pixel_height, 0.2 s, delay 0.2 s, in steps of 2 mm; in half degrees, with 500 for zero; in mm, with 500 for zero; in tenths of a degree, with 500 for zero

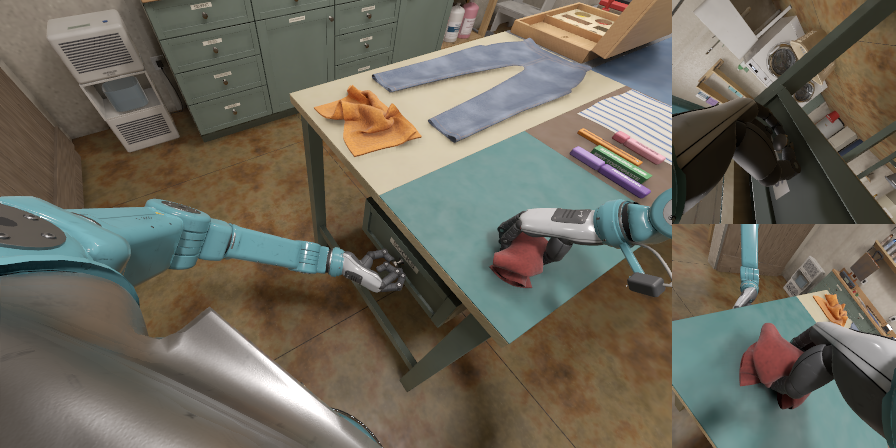R 325 451 264, 0 100 0, -72 0 70, 18, tips 15 30 124, 21 61 125, 4 65 125. L 148 601 333, 87 8 49, -49 0 87, 9, tips 18 -30 106, 19 -64 108, 6 -44 63. Base. Camera 1285, 0 80 60, 100 0 0

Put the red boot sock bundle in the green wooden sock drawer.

R517255416500500500501t500499501i500501500m500500501 L376273341500500500491t500485492i502516491m500500500 B500500500
